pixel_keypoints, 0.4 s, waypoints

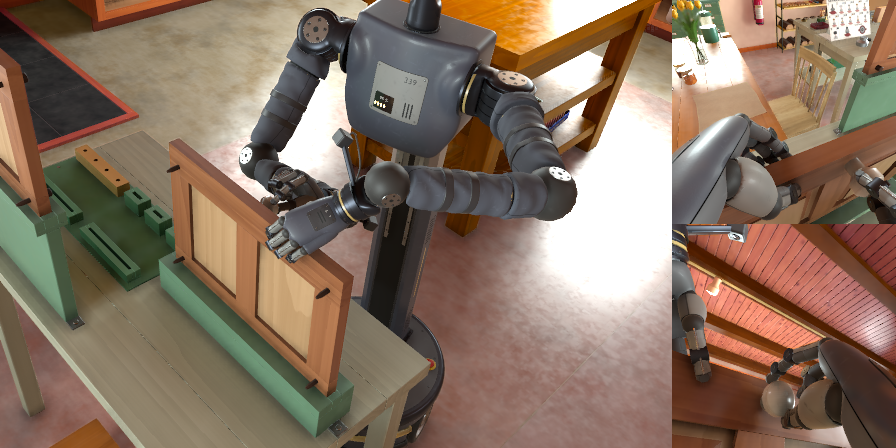R -120 -35 1299, -72 40 -57, -9 -86 -49, 7, tips -4 32 124, 33 64 125, 7 44 70, -10 40 64, -21 40 57. L -92 17 1220, -44 29 85, 78 -34 52, 19, tips 15 -30 124, 21 -64 125, 4 -63 125, -13 -62 121, -28 -61 110. Base. Camera 1194, 10 -76 -65

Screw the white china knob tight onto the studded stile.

R481435501436477499434463502t517507499i490491497m500500500r500500500l500500500 L474481500453509497442516503t502479493i499512496m501506497r500502499l500500500 B500500500
